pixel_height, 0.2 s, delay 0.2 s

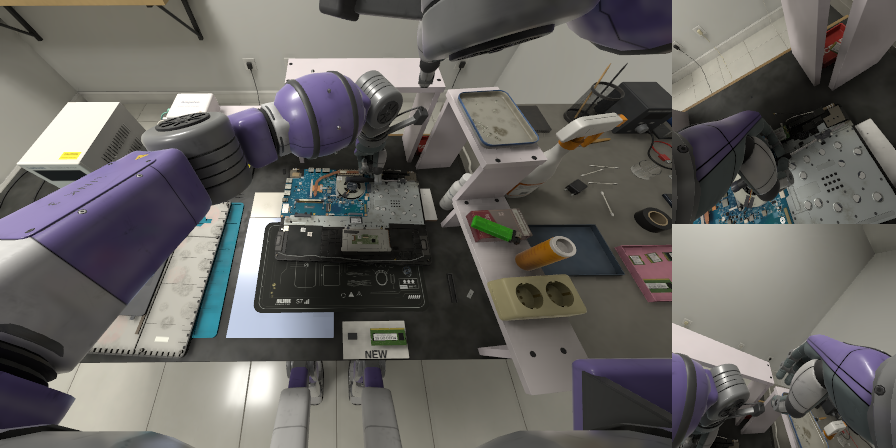R 123 163 316, 16 91 38, 34 -42 84, 24, tips 15 28 124, 24 67 125, 6 66 125, -10 40 66. L 101 466 353, 12 84 -53, 7 -54 -84, 0, tips 19 -40 106, 19 -57 107, 6 -45 62, -10 -44 55. Base. Head 0 63. Camera 500, 0 89 45, 100 0 0

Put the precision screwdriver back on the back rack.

R431063337500500500499t500500500i500500500m500500500r500500500 L374183036500500500501t505476484i507526474r500500500 B500500500 E500499
